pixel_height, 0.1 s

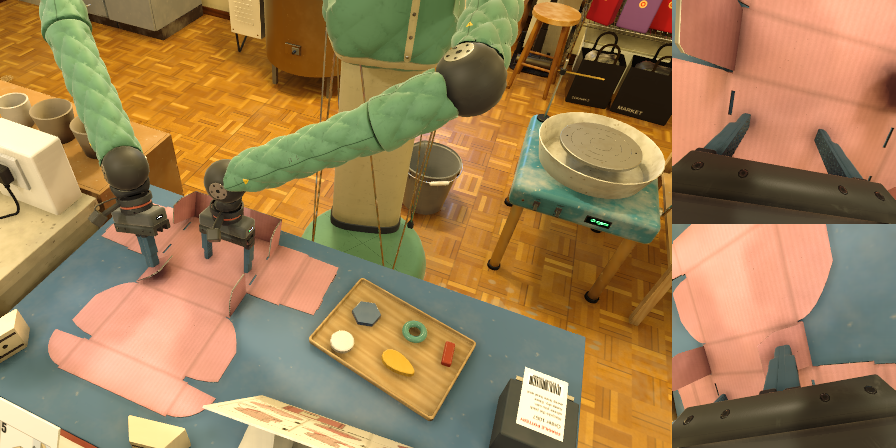R -352 844 711, 16 92 -37, -88 30 36, 0. L -198 872 745, -6 99 -15, -93 0 37, 90. Camera 888, 4 71 71, 100 -5 0

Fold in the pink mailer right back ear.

R157268023498500496500 L228262000500500500501
